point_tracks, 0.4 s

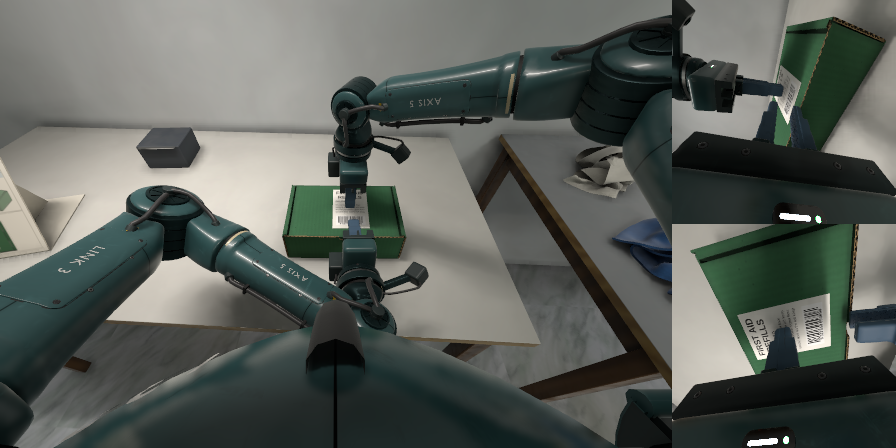R 30 -49 548, 0 65 76, 0 76 -65, 0. L 33 14 481, -1 -56 83, 0 83 56, 19. Base. Head 0 49. Camera 470, 0 -66 -75
0: (351.9, 152.2, 0.457)
1: (348.9, 197.1, 0.555)
2: (349.2, 203.6, 0.541)
10: (357.8, 277.1, 0.382)
11: (352.2, 238.7, 0.492)
12: (352.9, 221.8, 0.470)
base: (0.000, 0.000, 0.000)
head: (-0.002, 0.851)

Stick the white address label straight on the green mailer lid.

0: (352.9, 163.1, 0.430)
1: (349.5, 208.2, 0.528)
2: (349.8, 215.3, 0.514)
10: (357.7, 277.1, 0.382)
11: (352.2, 238.7, 0.493)
12: (352.9, 221.7, 0.470)
